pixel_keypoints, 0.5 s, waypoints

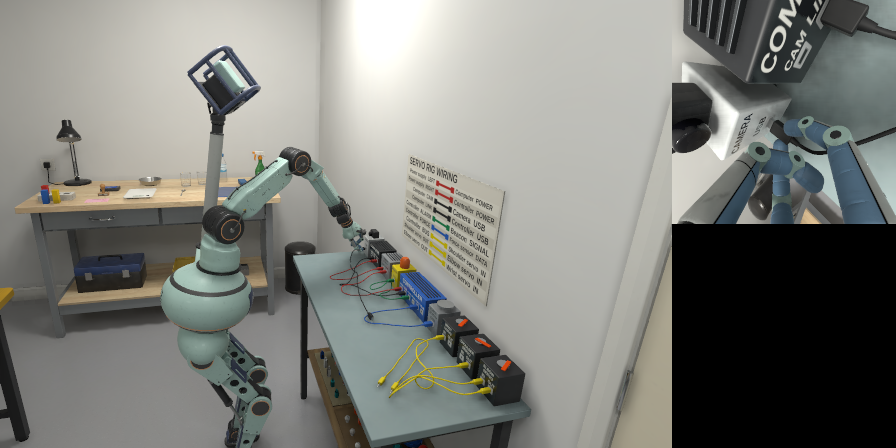R 120 114 2041, 44 75 49, -86 50 1, 21, tips 0 28 101, 13 1 143, -14 4 145. Base. Camera 795, 3 -95 -32

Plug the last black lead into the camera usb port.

R514505500527530500523535500i483498491m517496491 B500500500
